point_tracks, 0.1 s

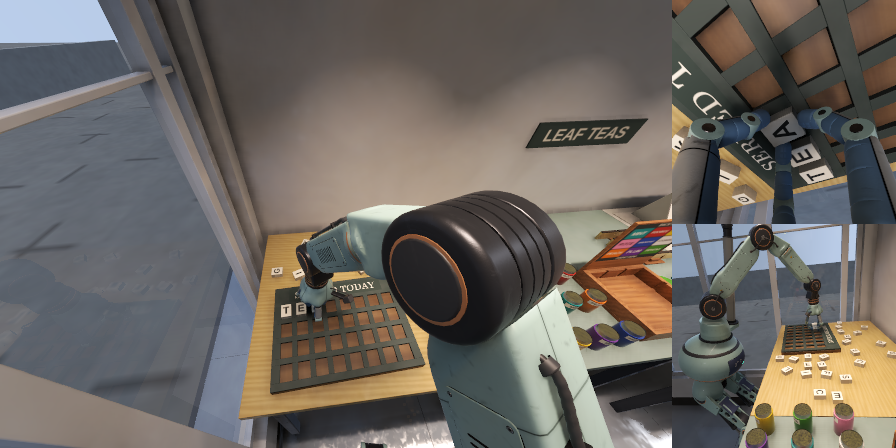R -59 247 675, -7 71 70, -78 40 -48, 32, tips 0 -24 146, 21 12 145, -21 11 146. Base. Camera 671, 0 -75 -66
0: (315.8, 284.4, 0.590)
1: (322.4, 300.1, 0.687)
2: (308.2, 310.1, 0.662)
3: (0.000, -0.024, 0.146)
4: (0.021, 0.012, 0.145)
5: (-0.021, 0.011, 0.146)
base: (0.000, 0.000, 0.000)

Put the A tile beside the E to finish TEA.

0: (315.8, 284.6, 0.591)
1: (322.8, 300.0, 0.688)
2: (307.9, 310.5, 0.662)
3: (0.000, -0.026, 0.146)
4: (0.023, 0.013, 0.145)
5: (-0.023, 0.012, 0.146)
